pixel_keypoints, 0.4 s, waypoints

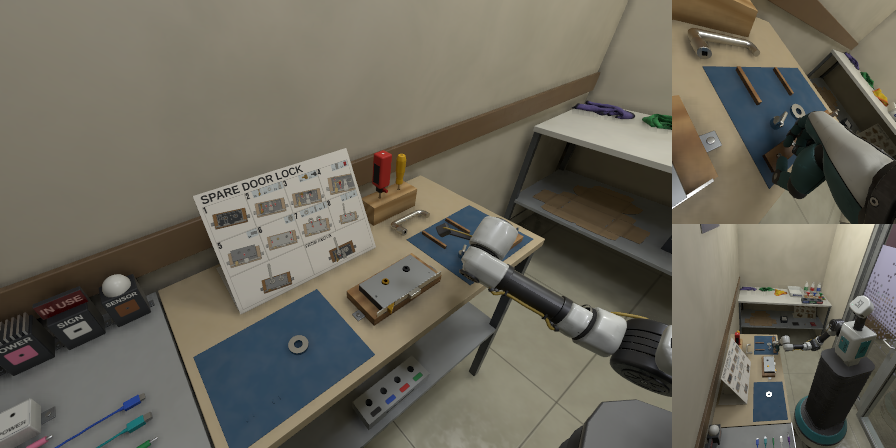R 361 115 870, 4 78 62, 41 -58 70, 7, tips 17 31 107, 18 62 108, 6 44 74, -10 40 66, -22 39 60. Base. Camera 1452, -3 -79 -61

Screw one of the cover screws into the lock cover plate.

R643519511632575507633562513t500500500i500500500m500500499r500500500l501500499 B500500500
